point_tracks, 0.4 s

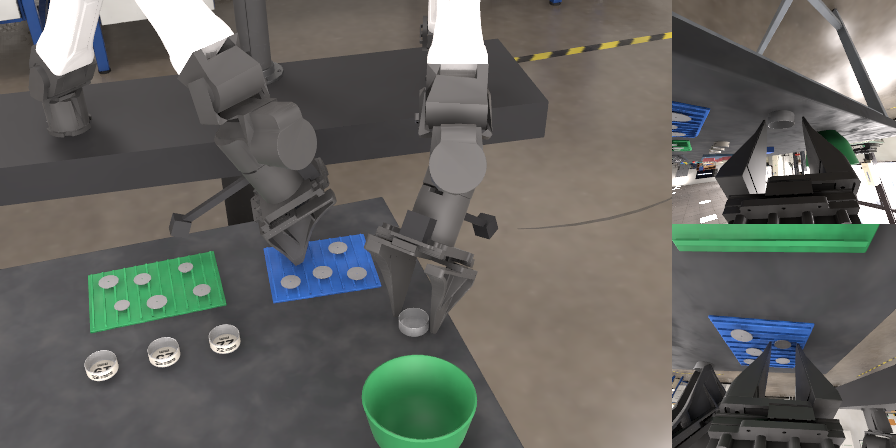R -55 33 1068, 51 63 58, -17 -59 79, 33. L 95 106 957, -34 94 5, 81 31 -50, 48. Camera 675, -4 -80 -59
0: (238.8, 187.6, 0.998)
1: (295.1, 261.0, 1.048)
2: (289.7, 236.0, 1.089)
10: (451.9, 217.5, 0.952)
11: (441.9, 325.6, 0.940)
12: (391.7, 303.9, 0.974)

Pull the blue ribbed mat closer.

0: (239.3, 187.6, 0.998)
1: (295.3, 261.1, 1.047)
2: (289.9, 235.9, 1.089)
10: (451.8, 217.6, 0.953)
11: (442.0, 325.7, 0.942)
12: (391.5, 303.8, 0.976)
